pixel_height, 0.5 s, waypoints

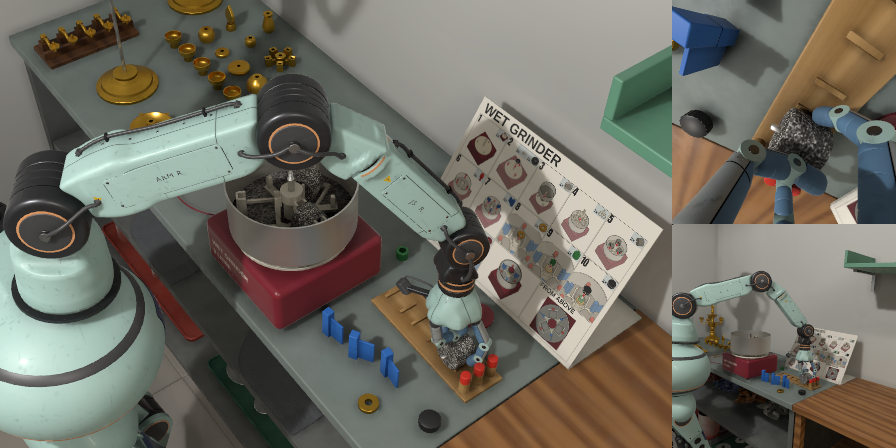R 193 1321 951, 0 99 -15, 83 9 56, 57, tips 0 28 103, 35 20 147, -35 20 147. Base. Camera 1365, 0 73 69, 100 0 0

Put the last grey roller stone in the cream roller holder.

R448350044500499500481t500500500i487494499m513495499 B500500500
